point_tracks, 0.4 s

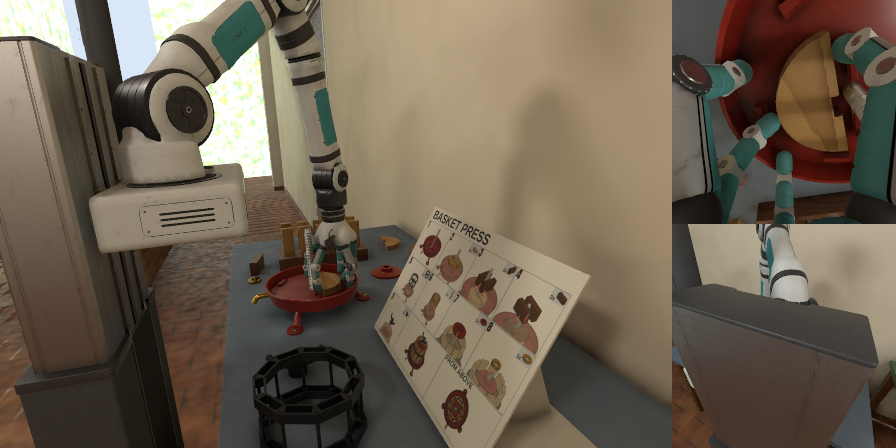R 6 133 1053, 8 96 26, -50 -18 85, 113, tips 0 -55 147, 70 -25 146, 53 66 144, -31 44 147, -11 -4 148. Base. Camera 470, -7 -96 -26
0: (333.5, 229.9, 1.022)
1: (351.1, 283.1, 0.996)
2: (324.9, 267.8, 1.109)
3: (0.000, -0.055, 0.147)
4: (0.070, -0.025, 0.146)
5: (0.053, 0.066, 0.144)
6: (-0.031, 0.044, 0.147)
7: (-0.011, -0.004, 0.148)
base: (0.000, 0.000, 0.000)

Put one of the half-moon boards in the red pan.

0: (332.9, 230.6, 1.021)
1: (349.8, 283.6, 0.997)
2: (324.7, 268.8, 1.106)
3: (0.000, -0.056, 0.147)
4: (0.075, -0.017, 0.146)
5: (0.046, 0.061, 0.146)
6: (-0.033, 0.045, 0.146)
7: (-0.013, -0.004, 0.148)
base: (0.000, 0.000, -0.001)
